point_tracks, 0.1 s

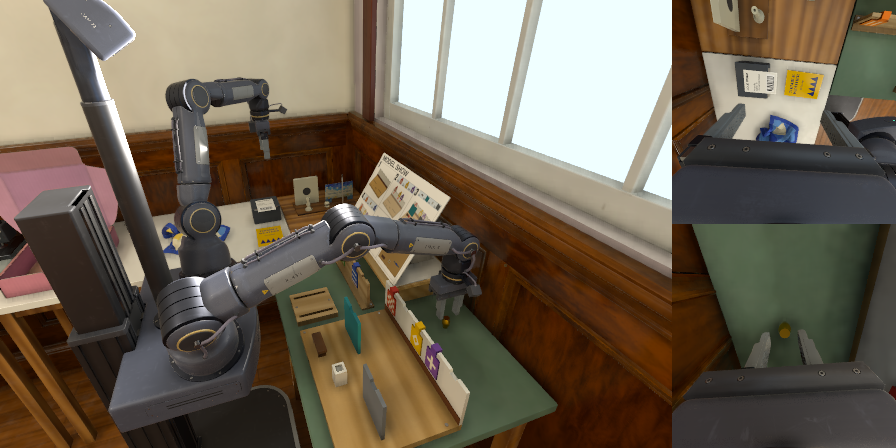R 306 240 942, 3 87 49, -95 18 -25, 39. L -273 -281 1324, 3 87 49, 31 46 -83, 110. Base. Camera 719, -3 -87 -49
0: (453.0, 275.7, 0.883)
1: (456.3, 308.1, 0.949)
2: (437.5, 313.3, 0.934)
10: (259.6, 118.0, 1.265)
11: (266.2, 154.8, 1.270)
12: (261.7, 145.3, 1.378)
base: (0.000, 0.000, 0.000)

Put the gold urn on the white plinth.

0: (452.2, 279.9, 0.889)
1: (455.6, 311.8, 0.955)
2: (436.9, 317.0, 0.940)
